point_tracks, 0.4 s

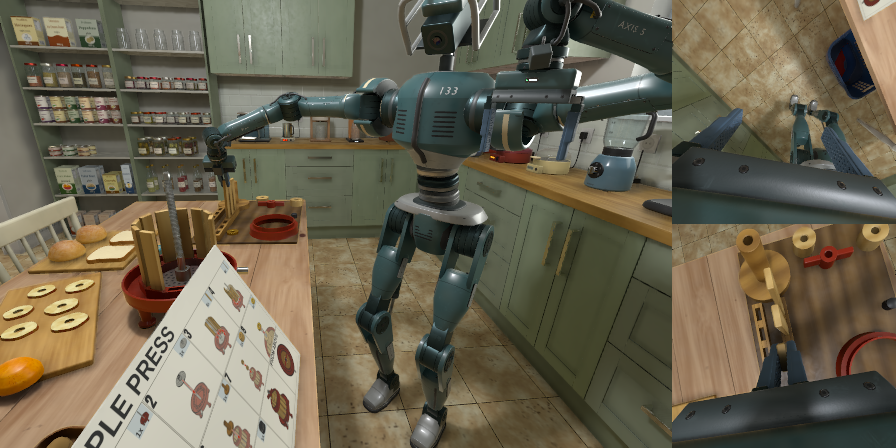R -440 -162 1290, -4 67 74, 100 0 6, 10. L 318 -130 557, -2 93 36, -72 -26 64, 110. Base. Camera 490, 2 -93 -35
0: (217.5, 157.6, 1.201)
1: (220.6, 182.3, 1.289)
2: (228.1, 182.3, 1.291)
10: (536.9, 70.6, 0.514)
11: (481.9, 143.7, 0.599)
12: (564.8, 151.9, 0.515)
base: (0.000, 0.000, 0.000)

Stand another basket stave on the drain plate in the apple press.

0: (214.0, 128.4, 1.162)
1: (218.5, 155.8, 1.251)
2: (223.7, 155.9, 1.252)
10: (537.2, 70.6, 0.514)
11: (482.1, 143.7, 0.599)
12: (565.0, 151.9, 0.515)
